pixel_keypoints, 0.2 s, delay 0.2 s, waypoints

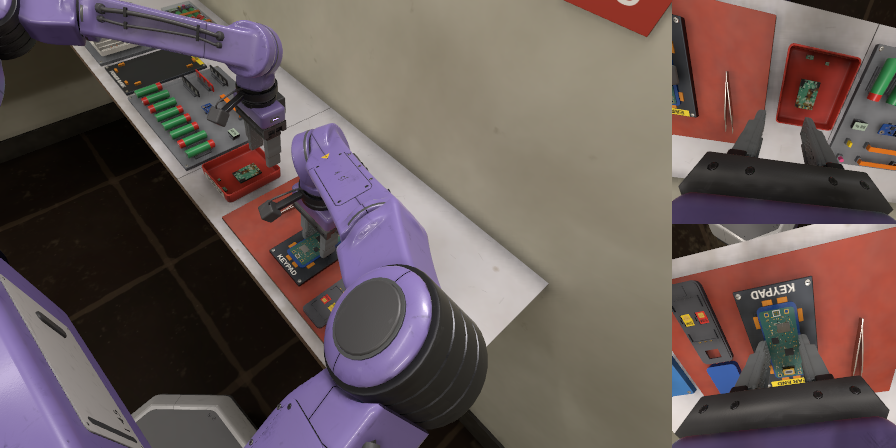R -32 30 719, -6 60 80, -63 -64 43, 41. L -141 -145 776, -6 60 80, -64 -64 43, 50. Base. Camera 1406, 6 -60 -80

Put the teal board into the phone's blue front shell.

R484458499494541496470503502 L422312500418375500438405500 B500500500
